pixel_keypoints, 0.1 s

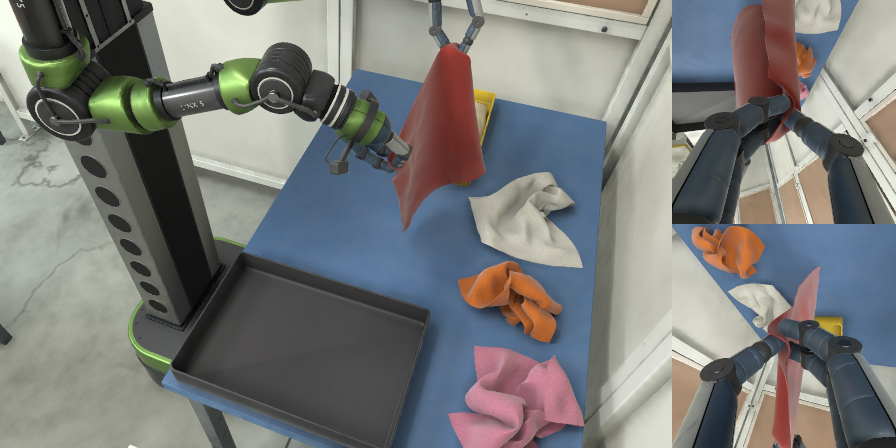R 92 -103 872, 50 37 78, -78 -20 59, 0, tips 0 -6 145, 12 4 147, -12 4 146. L 212 -302 928, 19 93 32, 93 -6 -37, 0, tips 0 5 146, 12 -4 146, -12 -5 148. Base. Camera 892, 0 -66 -75

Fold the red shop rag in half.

R527327482566398479554398479t500522488i500482491m500485492 L607138516624240518612243517t500476485i500516492m500521488 B500500500
